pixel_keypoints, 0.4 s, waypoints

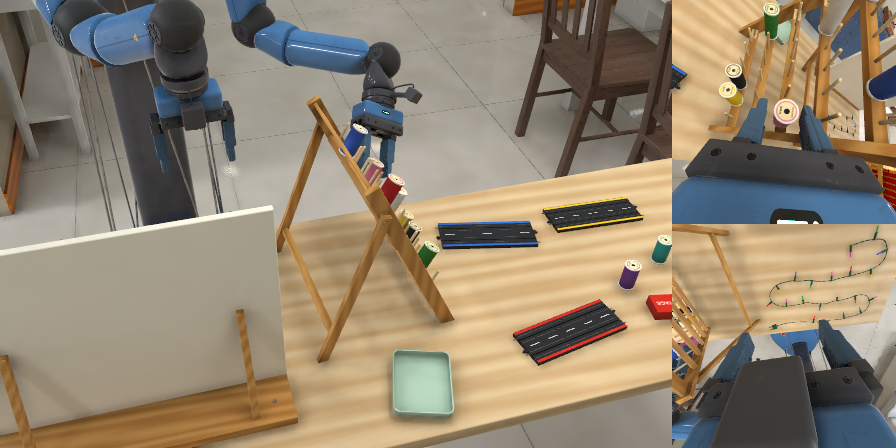R -221 -107 1119, 0 76 65, -95 21 -24, 94. L 73 -109 1360, -8 98 -20, -82 -18 -55, 46. Base. Camera 985, 0 -76 -65

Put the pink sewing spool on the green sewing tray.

R351299500 L541333499531418507542422491
